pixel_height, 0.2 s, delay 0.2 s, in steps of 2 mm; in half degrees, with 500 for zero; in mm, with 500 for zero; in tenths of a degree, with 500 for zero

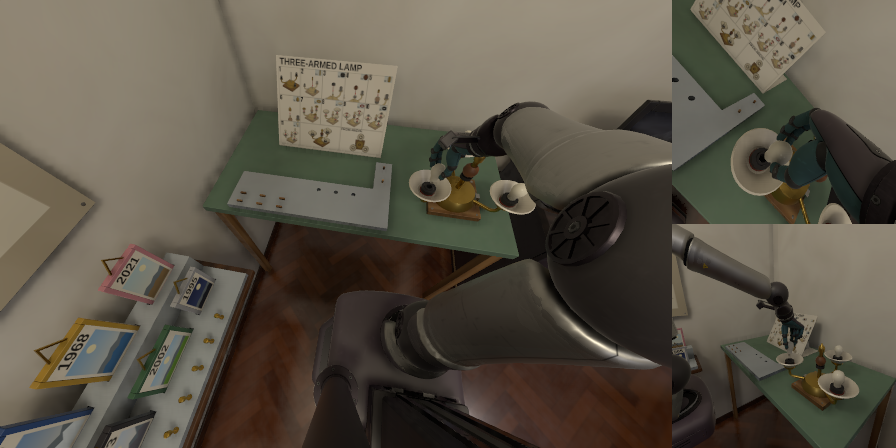R 281 453 432, 0 100 -2, -12 2 99, 31, tips 15 23 124, 24 70 125, 6 70 125, -10 43 56, -22 42 51. Base. Camera 1426, 0 87 50, 100 0 0

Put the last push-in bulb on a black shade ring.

R435173478501500499485t501509497i500496499m500495499r500500500l501500500 B500500500
